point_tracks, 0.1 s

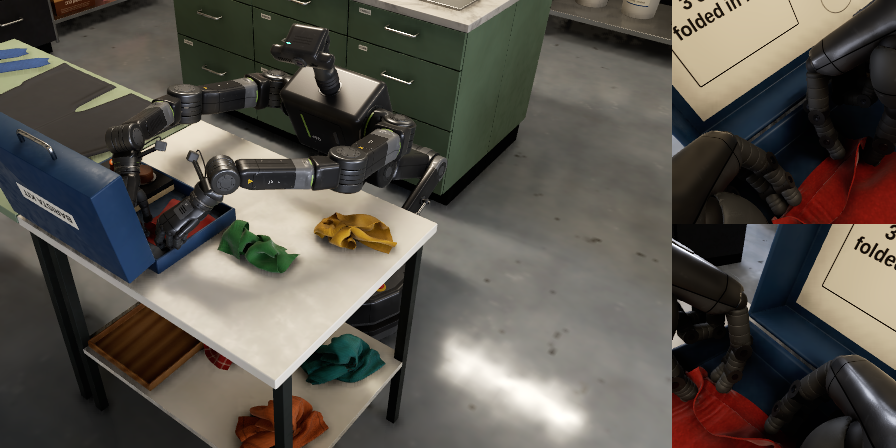R -460 13 1623, 29 82 49, -24 56 -80, 17, tips 15 30 125, 24 58 126, 7 66 126, -10 40 66, -21 39 59. L -385 40 1592, -22 64 73, 78 -33 53, 14, tips 16 -33 124, 24 -62 125, 7 -63 126, -10 -40 66, -21 -39 60. Base. Camera 1044, 3 -79 -61
0: (121.9, 186.0, 1.564)
1: (147.7, 224.0, 1.638)
2: (140.6, 232.6, 1.608)
3: (0.015, 0.030, 0.125)
4: (0.024, 0.058, 0.126)
5: (0.007, 0.066, 0.126)
6: (-0.010, 0.040, 0.066)
7: (-0.021, 0.039, 0.059)
10: (174.5, 206.4, 1.504)
11: (178.8, 237.5, 1.601)
12: (165.6, 242.5, 1.583)
13: (0.016, -0.033, 0.124)
14: (0.024, -0.062, 0.125)
15: (0.007, -0.063, 0.126)
16: (-0.010, -0.040, 0.066)
17: (-0.021, -0.039, 0.060)
base: (0.000, 0.000, 0.000)

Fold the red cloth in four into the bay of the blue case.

0: (122.6, 186.0, 1.569)
1: (147.5, 224.8, 1.638)
2: (142.3, 231.2, 1.617)
3: (0.015, 0.034, 0.124)
4: (0.024, 0.052, 0.126)
5: (0.006, 0.059, 0.125)
10: (174.8, 207.0, 1.505)
11: (177.6, 238.6, 1.600)
12: (167.6, 242.4, 1.586)
13: (0.015, -0.037, 0.124)
14: (0.024, -0.058, 0.125)
15: (0.007, -0.056, 0.125)
16: (-0.010, -0.040, 0.065)
